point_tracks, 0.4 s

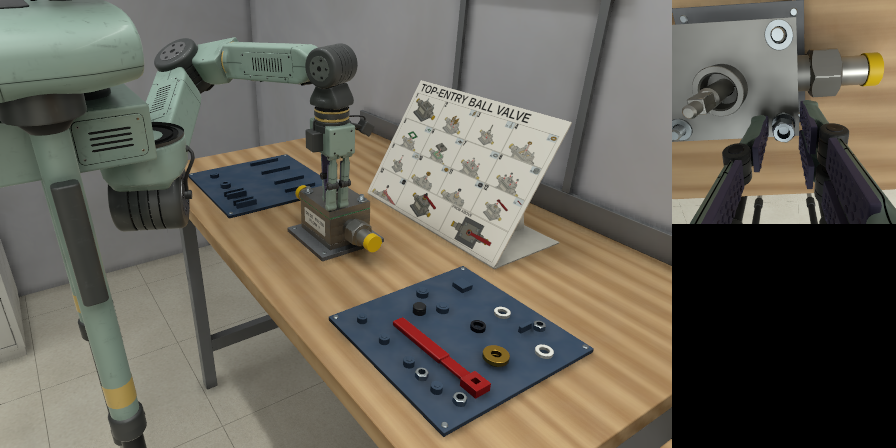R -7 -54 1025, 0 89 46, 47 40 -79, 26. Base. Camera 534, 0 -89 -46
0: (331.0, 135.0, 0.971)
1: (325.9, 190.7, 1.043)
2: (336.9, 199.2, 1.007)
base: (0.000, 0.000, 0.000)

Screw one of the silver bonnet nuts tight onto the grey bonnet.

0: (329.9, 134.7, 0.972)
1: (318.9, 193.6, 1.030)
2: (342.0, 195.4, 1.022)
